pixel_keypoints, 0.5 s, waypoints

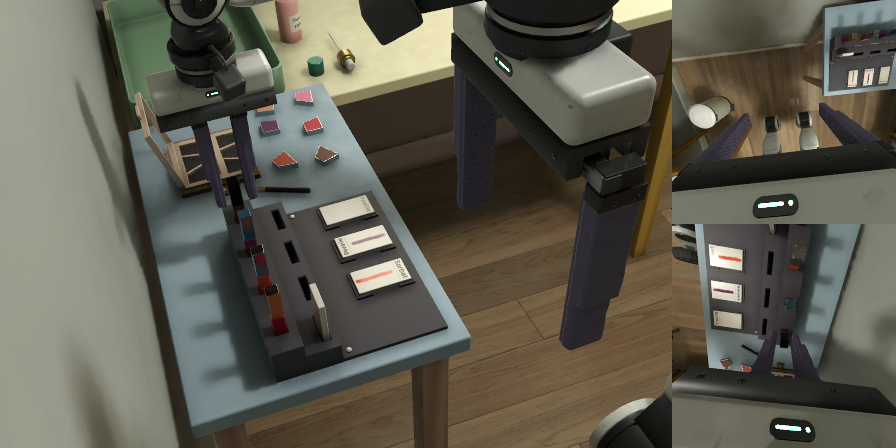R -121 -41 944, 9 73 67, -95 27 -17, 26. L 125 19 524, 9 73 68, -34 -62 71, 128. Base. Camera 691, -9 -73 -68

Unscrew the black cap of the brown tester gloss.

R379323500410443498387453501 L700317500 B500500500
